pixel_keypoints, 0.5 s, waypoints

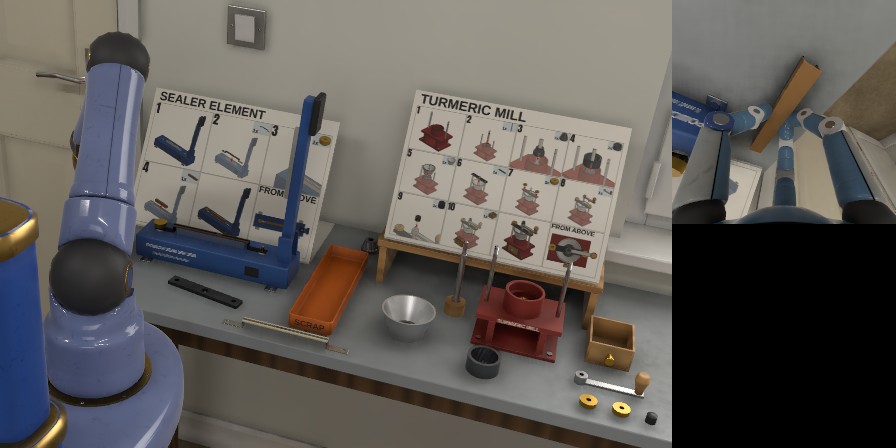R -470 52 1775, -6 82 57, -95 -22 22, 10, tips 0 -24 147, 7 6 144, -4 6 146. Base. Camera 947, 9 -88 -47

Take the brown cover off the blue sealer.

R263462500276540500261534500t500498500i502501500m498501500 B500500500
